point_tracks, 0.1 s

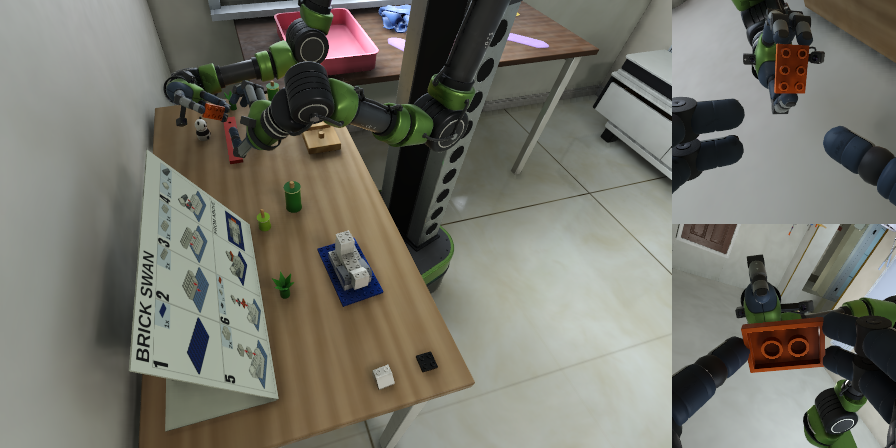R -283 -257 847, 71 52 -48, 60 -8 80, 43, tips 0 -30 145, 12 30 146, -12 30 146. L -211 -223 770, -66 -35 66, -26 94 23, 42, tips 0 30 129, 12 -29 131, -12 -30 131. Base. Camera 1464, 2 -65 -76
0: (183.3, 91.4, 0.905)
1: (198.2, 107.5, 0.822)
2: (222.0, 112.1, 0.872)
3: (0.000, -0.030, 0.145)
4: (0.012, 0.030, 0.146)
5: (-0.012, 0.030, 0.146)
10: (264.3, 125.2, 0.691)
11: (230.0, 129.8, 0.777)
12: (236.0, 99.4, 0.762)
13: (0.000, 0.030, 0.129)
14: (0.012, -0.029, 0.131)
15: (-0.012, -0.030, 0.131)
base: (0.000, 0.000, 0.000)

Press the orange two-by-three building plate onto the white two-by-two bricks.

0: (169.8, 75.2, 0.876)
1: (184.6, 86.2, 0.792)
2: (204.7, 92.1, 0.830)
3: (0.000, -0.018, 0.142)
4: (0.012, 0.021, 0.144)
5: (-0.012, 0.021, 0.144)
10: (245.2, 114.9, 0.707)
11: (209.5, 112.0, 0.784)
12: (217.3, 82.3, 0.765)
15: (-0.012, -0.029, 0.131)
